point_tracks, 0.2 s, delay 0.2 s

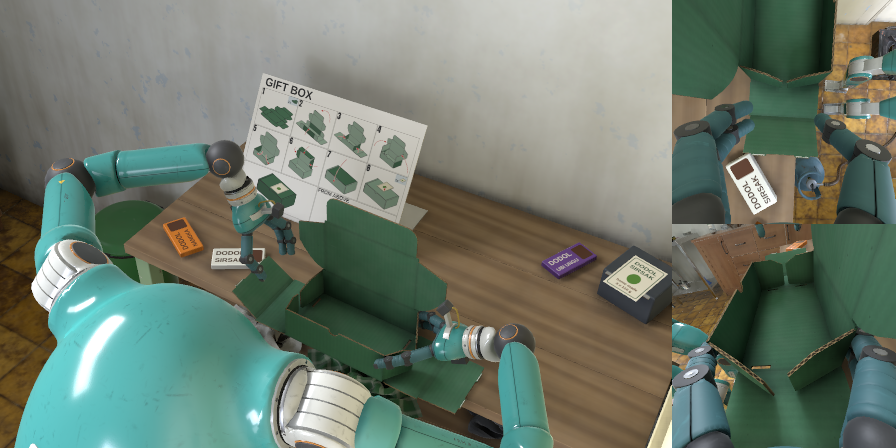R 121 220 1627, -82 4 58, 50 -46 73, 126, tips 0 -81 142, 12 72 147, -12 74 145. L -124 73 1697, 36 83 43, -52 56 -64, 68, tips 0 43 145, 12 -42 146, -12 -42 147. Base. Camera 2032, 0 -76 -65
0: (455.0, 340.6, 1.558)
1: (381.2, 360.5, 1.573)
2: (415.0, 317.4, 1.680)
3: (0.000, -0.081, 0.142)
4: (0.012, 0.072, 0.147)
5: (-0.012, 0.074, 0.145)
10: (248.5, 209.2, 1.645)
11: (259.9, 272.7, 1.668)
12: (285.1, 246.8, 1.725)
13: (0.000, 0.043, 0.145)
14: (0.012, -0.042, 0.146)
15: (-0.012, -0.042, 0.147)
base: (0.000, 0.000, 0.000)

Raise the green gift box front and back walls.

0: (454.8, 340.1, 1.557)
1: (380.9, 360.0, 1.572)
2: (414.7, 317.2, 1.680)
3: (0.000, -0.083, 0.142)
4: (0.012, 0.075, 0.146)
5: (-0.012, 0.077, 0.145)
10: (218.5, 218.8, 1.653)
11: (243.7, 272.2, 1.698)
12: (263.3, 250.8, 1.720)
13: (0.000, 0.028, 0.145)
14: (0.012, -0.026, 0.146)
15: (-0.012, -0.026, 0.147)
